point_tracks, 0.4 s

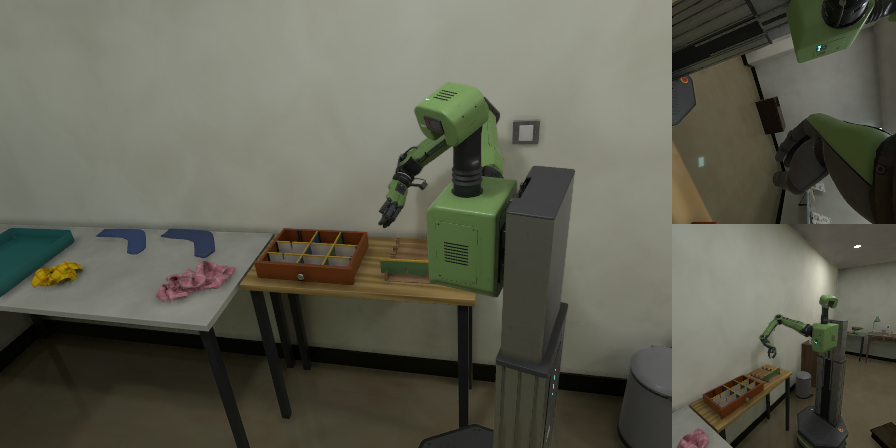R 156 -8 1671, -54 80 27, -3 30 -95, 14, tips 15 32 124, 24 61 125, 6 61 125, -10 40 66. Base. Camera 1068, -12 -87 -48
0: (403.5, 191.0, 1.639)
1: (382.2, 219.2, 1.687)
2: (382.8, 222.2, 1.655)
3: (0.015, 0.032, 0.124)
4: (0.024, 0.061, 0.125)
5: (0.006, 0.061, 0.125)
6: (-0.010, 0.040, 0.066)
base: (0.000, 0.000, 0.000)

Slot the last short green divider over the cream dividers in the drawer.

0: (403.6, 191.0, 1.639)
1: (382.2, 219.2, 1.687)
2: (382.9, 222.2, 1.655)
3: (0.015, 0.033, 0.124)
base: (0.000, 0.000, -0.113)
